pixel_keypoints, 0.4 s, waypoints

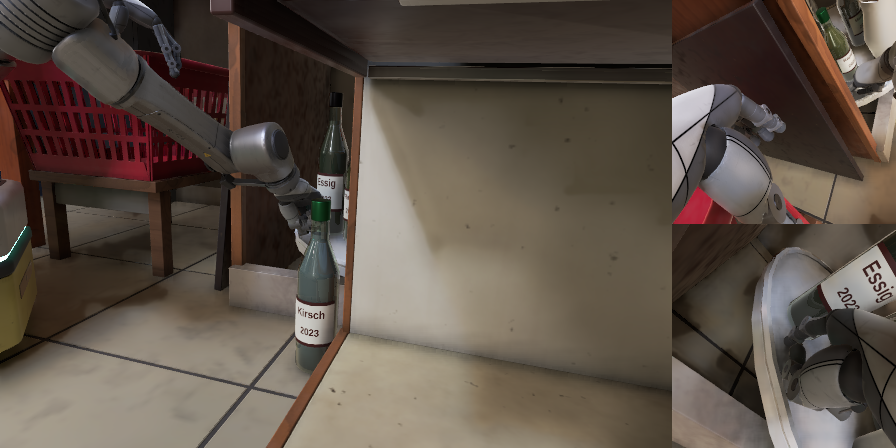R -57 42 856, 21 95 22, 34 -28 90, 0, tips 27 85 102, 30 122 129, 5 44 71, -11 41 63. L -377 -303 831, -4 97 24, -88 8 -47, 104, tips 9 10 133, 25 -112 135, 7 -113 135, -11 -113 131. Camera 250, 4 -97 -24

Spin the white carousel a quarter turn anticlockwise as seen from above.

R456454496468545489472540489t500500500i503494503m500500499r500500500 L302165502270261502340270502
